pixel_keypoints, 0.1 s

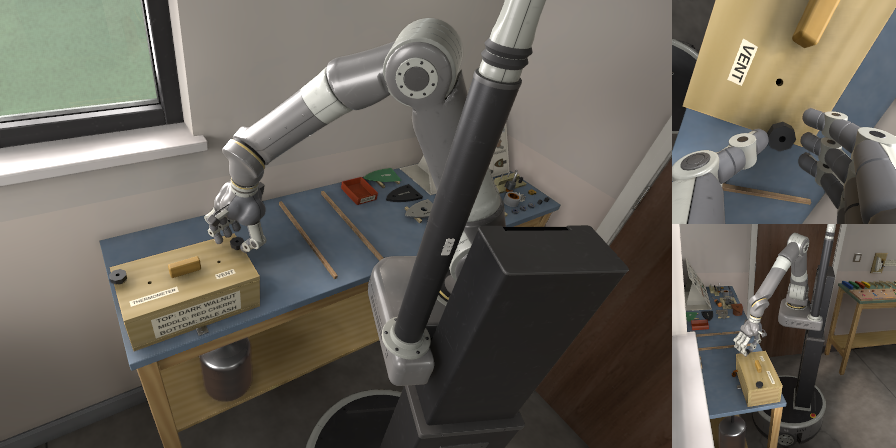R -247 35 1056, -26 65 72, -78 -58 25, 38, tips 0 -31 174, 30 30 177, 0 30 177, -30 30 177. Base. Camera 866, 11 -77 -63

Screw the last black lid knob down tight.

R402467508409528504393513501t500497502i500502501m500501501r500501501 B500500500
